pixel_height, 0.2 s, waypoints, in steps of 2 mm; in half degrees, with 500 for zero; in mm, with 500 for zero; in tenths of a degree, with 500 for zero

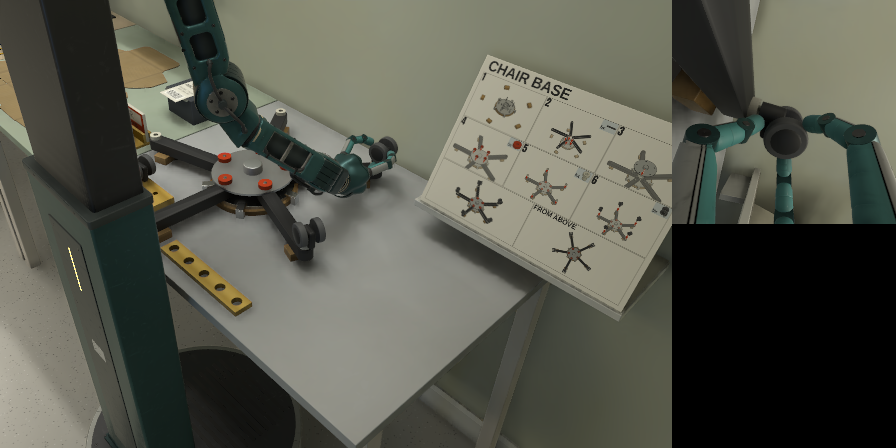R 123 765 1245, 60 2 80, 18 -98 -11, 50, tips 0 -34 152, 28 16 152, -29 17 152. Base. Camera 1640, 2 61 79, 100 -4 0

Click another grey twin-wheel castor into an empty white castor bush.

R374154439499499500509t500495500i503502500m497502500 B500500500
